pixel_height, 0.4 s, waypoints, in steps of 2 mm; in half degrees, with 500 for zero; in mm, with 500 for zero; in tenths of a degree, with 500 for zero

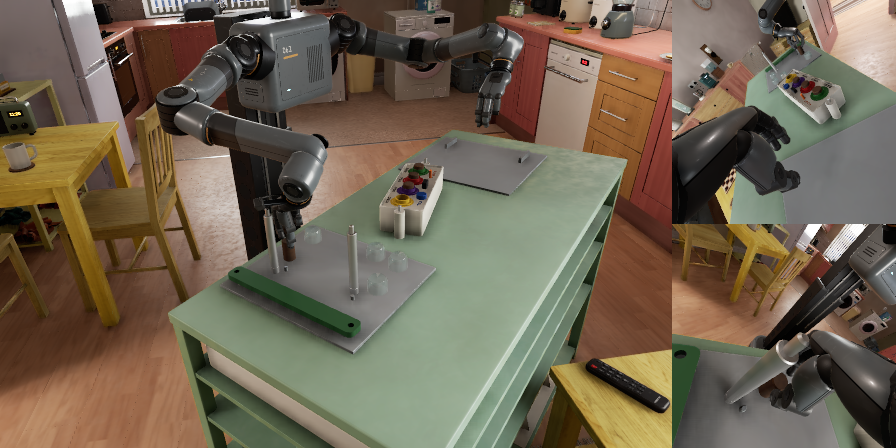R -143 580 968, 0 100 0, -35 0 94, 31, tips 17 24 123, 26 71 124, 6 73 124, -13 41 66. L 418 462 1402, 0 100 0, 49 0 87, 43, tips 16 -17 124, 26 -76 125, 6 -76 124, -13 -40 66. Base. Camera 1512, -3 49 87, 100 5 0

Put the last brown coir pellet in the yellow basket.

R287238464499500501489t500503500i499493500m500492500r500500502 L484118525500500500501t500500500i500500500r500500499 B500500500
